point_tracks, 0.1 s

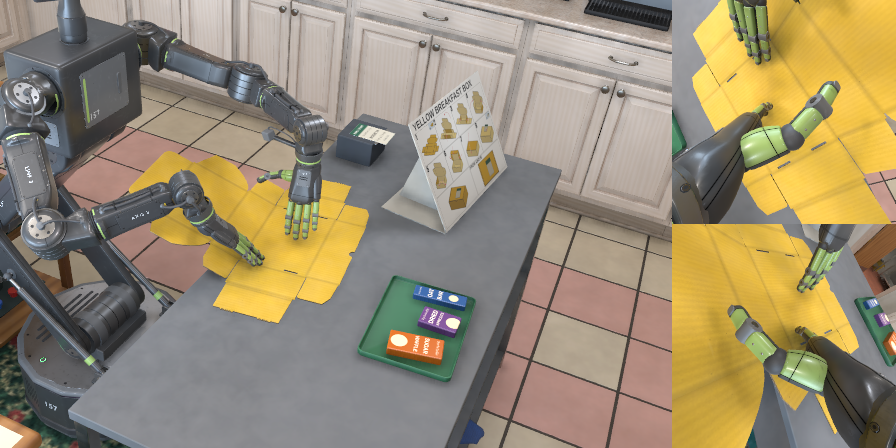R -283 84 1763, -28 82 50, 91 6 41, 92, tips 116 43 47, 27 144 97, 5 156 99, -18 145 98, -38 123 85. L -83 -60 1905, 8 31 95, 24 -93 29, 88, tips 116 -43 47, 27 -143 97, 6 -149 107, -18 -145 98, -38 -123 85. Base. Camera 1946, 8 -81 -58
0: (224.0, 216.8, 1.703)
1: (189.4, 258.1, 1.740)
2: (236.2, 260.1, 1.787)
3: (0.116, 0.043, 0.047)
4: (0.027, 0.144, 0.097)
5: (0.005, 0.156, 0.099)
6: (-0.018, 0.145, 0.098)
7: (-0.038, 0.123, 0.085)
10: (295.9, 181.5, 1.791)
11: (307.4, 179.4, 1.920)
12: (296.7, 218.9, 1.889)
13: (0.116, -0.043, 0.047)
14: (0.027, -0.143, 0.097)
15: (0.006, -0.149, 0.107)
16: (-0.018, -0.145, 0.098)
17: (-0.038, -0.123, 0.085)
base: (0.000, 0.000, 0.000)

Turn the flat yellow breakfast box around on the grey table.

0: (221.7, 220.3, 1.707)
1: (186.2, 260.7, 1.743)
2: (232.3, 263.6, 1.790)
3: (0.116, 0.043, 0.048)
4: (0.027, 0.143, 0.097)
5: (0.004, 0.154, 0.101)
6: (-0.018, 0.147, 0.094)
10: (302.0, 171.1, 1.794)
11: (311.9, 172.8, 1.923)
12: (301.6, 210.5, 1.887)
15: (0.006, -0.146, 0.109)
16: (-0.018, -0.145, 0.097)
